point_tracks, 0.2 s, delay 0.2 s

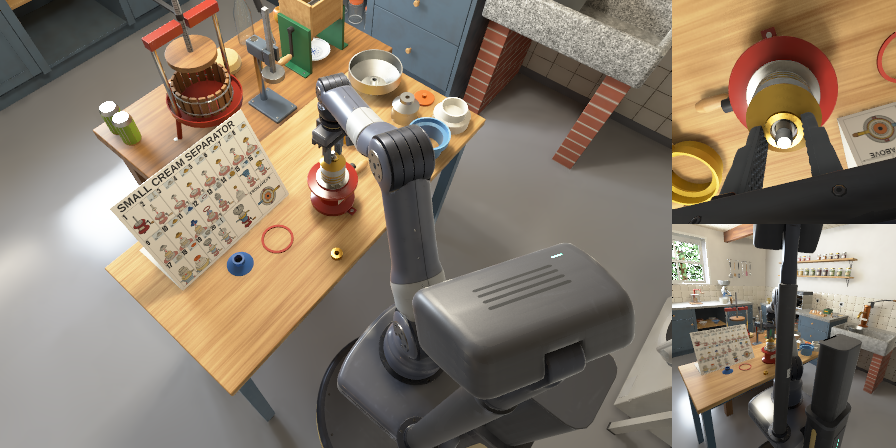R -9 -187 1215, -2 51 86, -66 64 -40, 33. Base. Camera 1155, 1 -51 -86
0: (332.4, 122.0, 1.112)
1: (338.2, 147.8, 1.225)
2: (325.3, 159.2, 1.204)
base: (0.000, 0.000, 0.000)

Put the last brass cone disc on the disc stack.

0: (332.2, 127.3, 1.128)
1: (336.6, 153.5, 1.239)
2: (326.7, 162.2, 1.223)
